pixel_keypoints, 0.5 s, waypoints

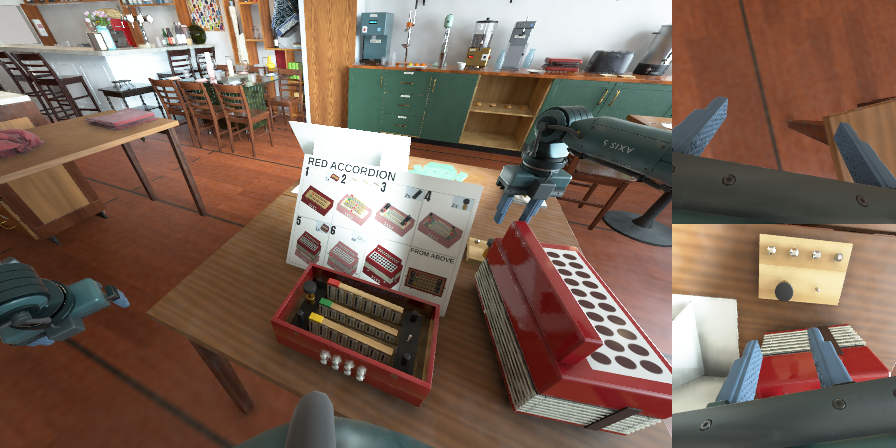R 406 -14 579, 0 79 61, 100 6 -7, 46. L -481 184 484, -33 46 82, 75 -41 53, 107. Base. Head -4 38. Camera 522, 0 -79 -62

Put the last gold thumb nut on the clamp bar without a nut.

R680454630646512615672514616 L214623501 B500500500
